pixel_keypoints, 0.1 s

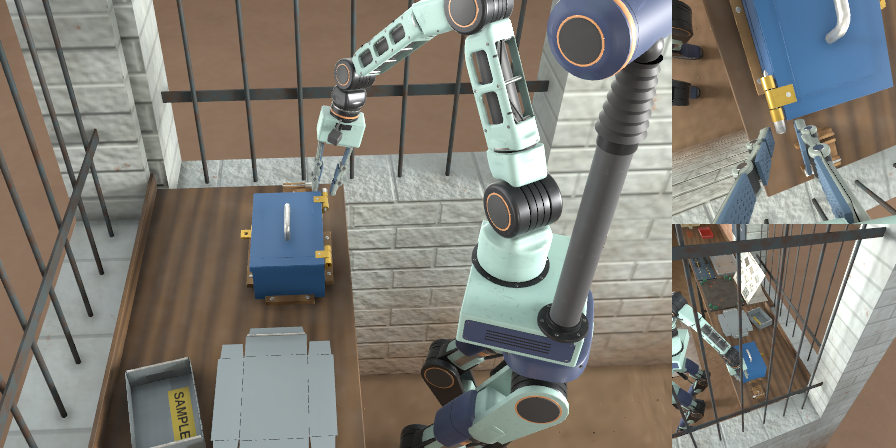R -25 -92 1714, -23 79 56, -97 -15 -18, 30. Base. Camera 1186, -1 -74 -67

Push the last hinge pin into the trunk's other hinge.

R499367504498436503477430505 B500500500
